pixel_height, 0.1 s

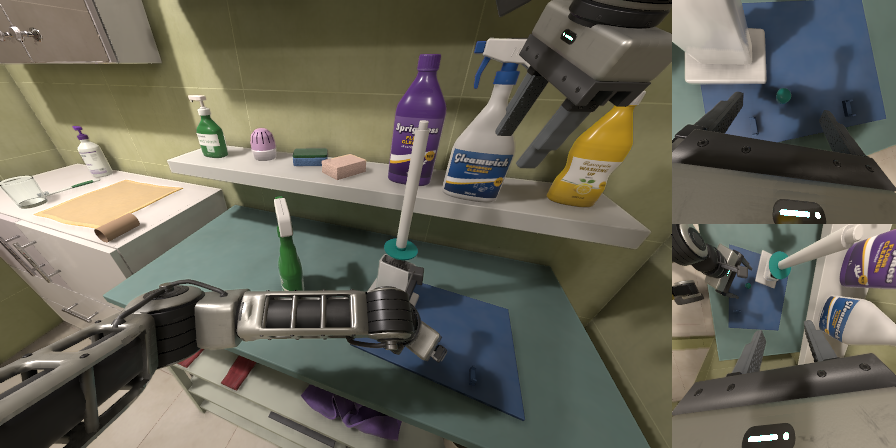R 228 79 309, -2 93 35, -1 -35 93, 55. L 156 454 291, 41 82 40, 69 0 -72, 107. Base. Camera 512, 0 55 84, 100 0 0

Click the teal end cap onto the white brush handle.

R530144433506489499500 L412331059 B500500500
